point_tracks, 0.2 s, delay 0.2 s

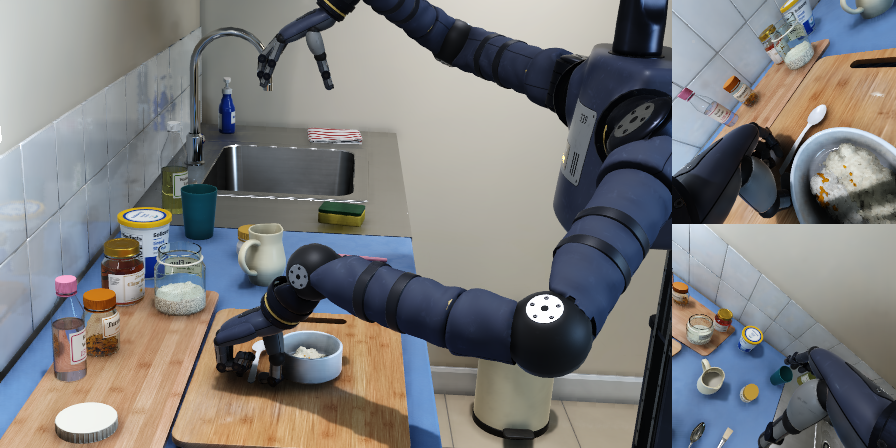R -72 -258 1664, -4 95 31, -100 -5 1, 96, tips 15 -12 123, 21 106 124, 4 106 125, -13 107 122, -28 104 102. L -121 222 1288, -4 95 31, 88 19 -44, 13, tips 17 -27 106, 17 -66 107, 6 -43 74, -10 -40 66, -22 -39 59. Camera 631, 4 -95 -32
0: (297.4, 13.5, 1.626)
1: (327.4, 82.5, 1.663)
2: (263.6, 79.4, 1.665)
3: (0.015, -0.012, 0.123)
4: (0.021, 0.106, 0.124)
5: (0.004, 0.106, 0.125)
6: (-0.013, 0.107, 0.122)
7: (-0.028, 0.104, 0.102)
10: (250.4, 302.7, 1.250)
11: (259.0, 384.5, 1.280)
12: (239.4, 378.4, 1.295)
13: (0.017, -0.027, 0.106)
14: (0.017, -0.066, 0.107)
15: (0.006, -0.043, 0.074)
16: (-0.010, -0.040, 0.066)
17: (-0.022, -0.039, 0.059)

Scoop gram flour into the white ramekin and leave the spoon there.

0: (297.2, 13.5, 1.626)
1: (327.1, 82.5, 1.663)
2: (263.3, 79.5, 1.665)
10: (246.1, 302.4, 1.251)
11: (255.3, 383.7, 1.283)
12: (234.5, 378.3, 1.295)
14: (0.017, -0.067, 0.108)
